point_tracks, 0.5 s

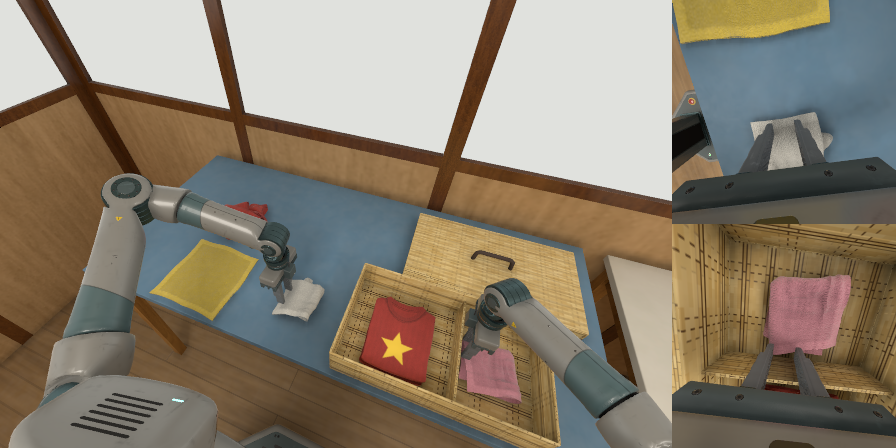R 360 336 832, -1 69 72, -38 66 -64, 39. L -161 217 954, -1 69 72, 37 -67 64, 39. Base. Camera 1658, 1 -69 -72
0: (482.5, 325.9, 0.746)
1: (467.7, 335.9, 0.851)
2: (465.5, 355.7, 0.813)
10: (278.9, 270.1, 0.867)
11: (288.0, 284.7, 0.973)
12: (279.1, 299.9, 0.936)
base: (0.000, 0.000, 0.000)

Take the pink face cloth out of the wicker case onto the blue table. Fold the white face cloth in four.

0: (478.8, 330.4, 0.762)
1: (464.7, 340.1, 0.866)
2: (462.5, 358.7, 0.831)
10: (279.6, 274.0, 0.882)
11: (288.6, 287.9, 0.988)
12: (279.8, 303.0, 0.950)
